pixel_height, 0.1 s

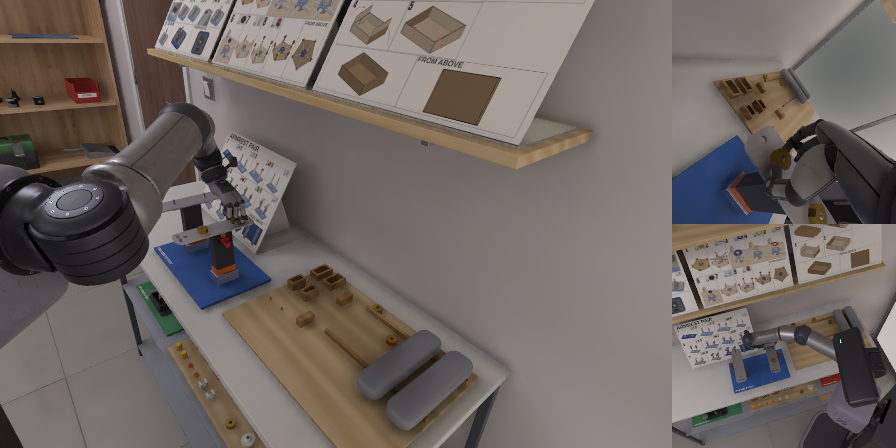R -234 483 884, 0 100 0, 73 0 -68, 11, tips 14 22 91, 15 55 92, 5 38 53, -8 36 47. Base. Camera 655, 3 47 88, 100 -5 0

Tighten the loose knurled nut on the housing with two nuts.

R234222171500500500489t501507496i501492497m500500500r500500500 B500500500
